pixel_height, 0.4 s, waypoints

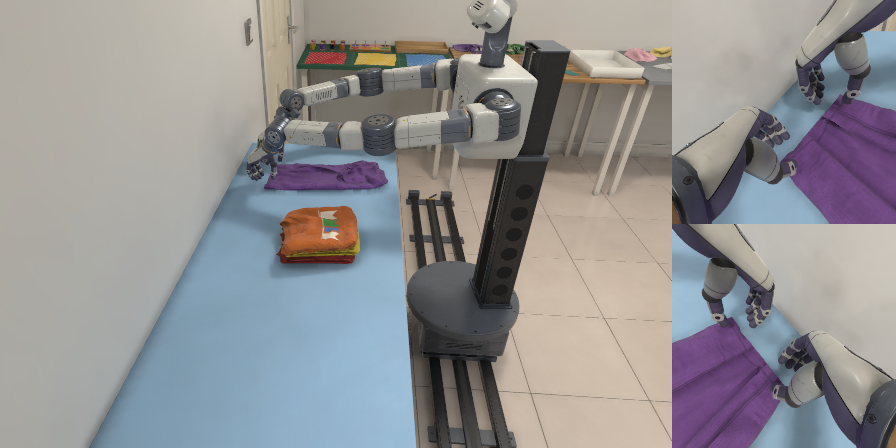R -225 771 1602, 11 98 -13, -94 6 -35, 33, tips 15 23 124, 21 71 125, 4 71 125, -12 71 121, -28 73 109. L -235 772 1484, 12 98 12, 89 -6 -45, 33, tips 15 -23 124, 21 -71 125, 4 -71 125, -13 -72 122, -27 -73 109. Base. Camera 816, 0 55 84, 100 -1 0

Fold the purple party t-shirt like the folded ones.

R273161034500500500501t500499500i500499500m500500500r500499500l500499500 L266177033500500500501t500500500i500501500r500500500l500500500 B500500500
